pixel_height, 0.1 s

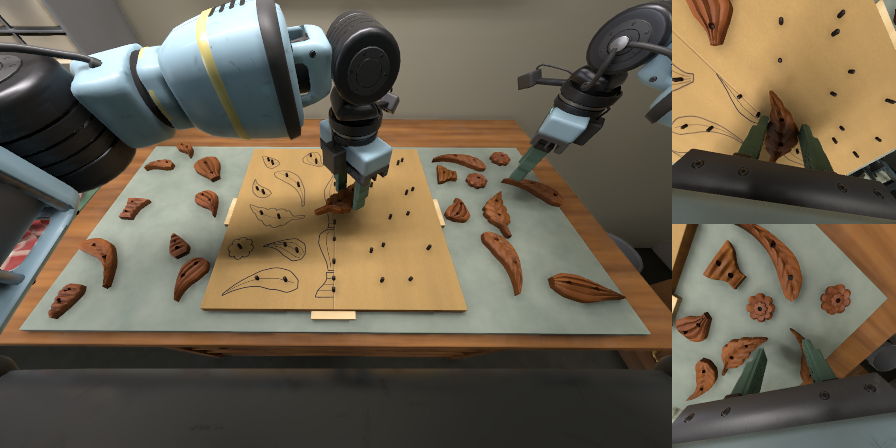R 379 305 355, 0 100 0, 66 0 75, 50. L 25 304 280, 0 100 -1, 58 -1 -82, 43. Base. Head 0 55. Camera 379, 0 82 57, 100 0 0

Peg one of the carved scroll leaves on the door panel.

R543169073500514500500 L379198074501533499490 B500500500 E500500
